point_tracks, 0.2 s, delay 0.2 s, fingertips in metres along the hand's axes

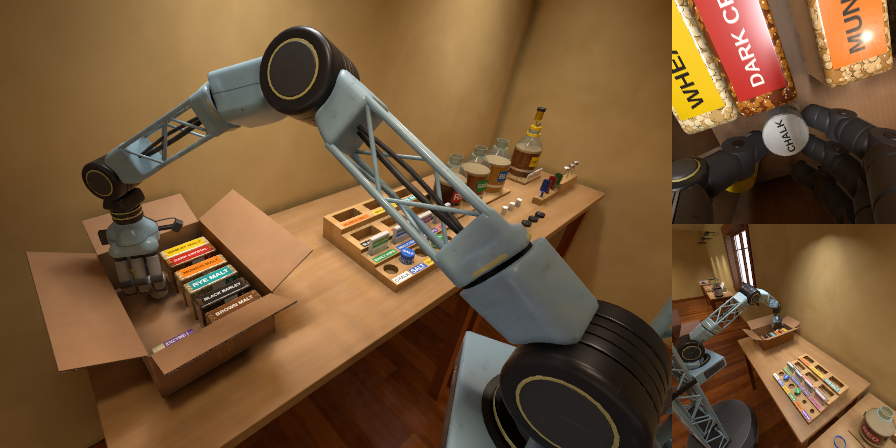R -452 134 858, -4 84 54, 34 52 -78, 27, tips 0 -26 175, 30 25 178, 0 25 178, -30 19 177. Base. Camera 667, 5 -84 -54
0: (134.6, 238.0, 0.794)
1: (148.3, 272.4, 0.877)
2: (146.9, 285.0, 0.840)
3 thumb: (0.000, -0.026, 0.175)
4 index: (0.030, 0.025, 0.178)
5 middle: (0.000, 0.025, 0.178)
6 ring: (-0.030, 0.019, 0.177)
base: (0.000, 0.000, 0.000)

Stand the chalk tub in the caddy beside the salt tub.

0: (122.9, 197.4, 0.739)
1: (139.8, 239.8, 0.817)
2: (135.4, 248.3, 0.790)
3 thumb: (0.000, -0.021, 0.174)
4 index: (0.030, 0.020, 0.177)
5 middle: (0.000, 0.021, 0.177)
